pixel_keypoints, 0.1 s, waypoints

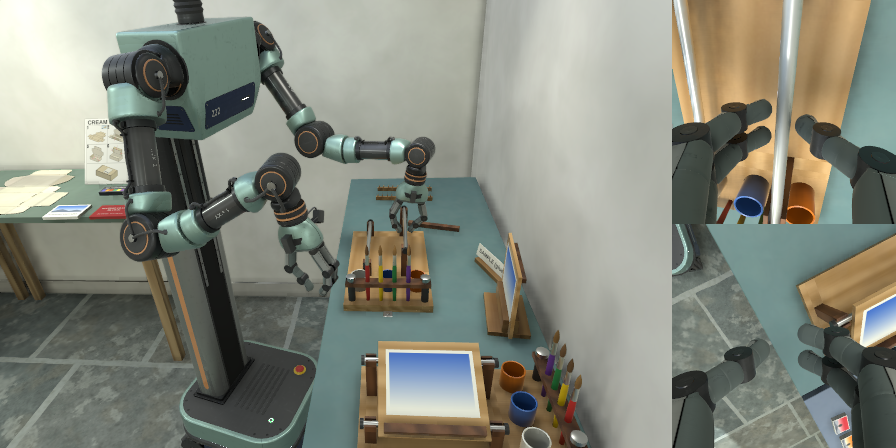R -38 120 890, 27 87 41, 85 -2 -52, 21, tips 0 -20 145, 12 19 146, -12 19 146. L 204 8 1322, -9 86 50, 99 13 -3, 18, tips 0 18 145, 12 -17 147, -12 -17 146. Base. Camera 767, -6 -88 -48

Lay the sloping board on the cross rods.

R462511501470588502490589498t500499500i500500500m500500500 L575446498576503498561500498t500501500i500499500m500499500 B499500500
